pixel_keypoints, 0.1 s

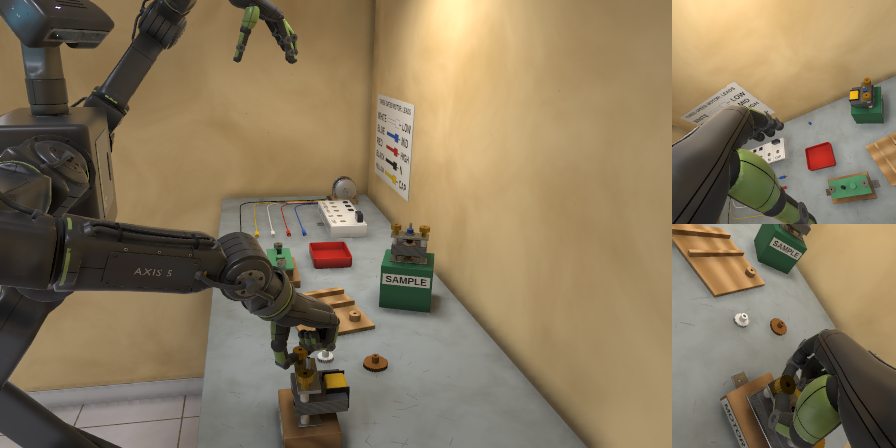R -49 202 767, 1 94 35, 70 -26 66, 5, tips 17 31 106, 18 60 108, 6 44 68, -10 40 60, -21 40 54. L -145 -344 1068, -2 95 32, -90 12 -41, 96, tips 15 12 123, 21 -106 124, 4 -106 125, -13 -107 122, -28 -104 102. Base. Camera 530, 2 -95 -32

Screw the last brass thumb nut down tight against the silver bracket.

R463593501461706503472697498t503519490i504480487m500500497r500501497l500501498 L428156500402249500456250500 B500500500
